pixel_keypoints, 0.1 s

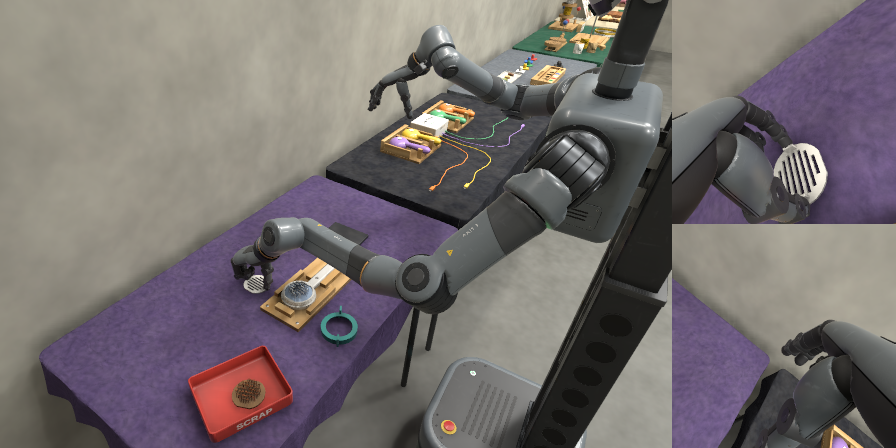R 157 -327 1303, -2 81 58, -85 -32 42, 96, tips 17 -13 122, 29 106 123, 6 107 125, -18 107 121. L -209 143 1167, -2 81 58, 89 28 -36, 36, tips 16 -9 124, 26 -79 125, 6 -44 71, -13 -41 64. Camera 825, 2 -81 -58

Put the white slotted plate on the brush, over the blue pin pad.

R557266500 L413519492424579495411571490t502489499i499510499m500500498r500500498
